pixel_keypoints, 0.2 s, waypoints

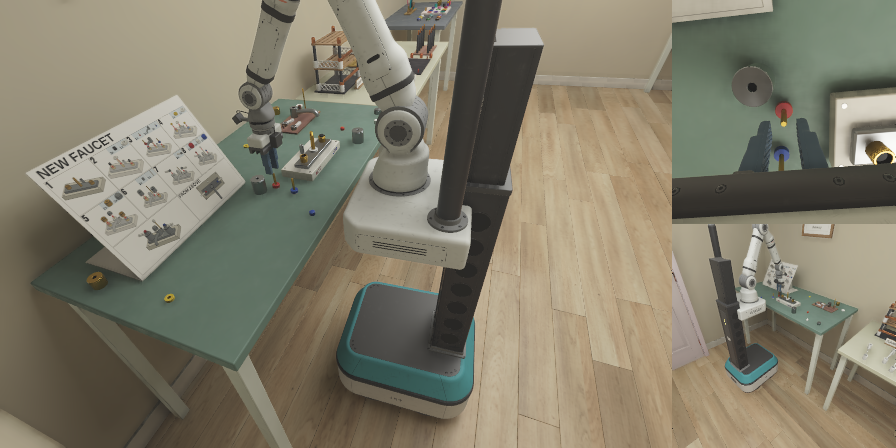R -194 -172 1040, 7 76 65, 38 -62 69, 25. Base. Camera 1457, -8 -76 -64

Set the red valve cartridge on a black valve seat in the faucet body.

R429375521435433523441424516 B500500500
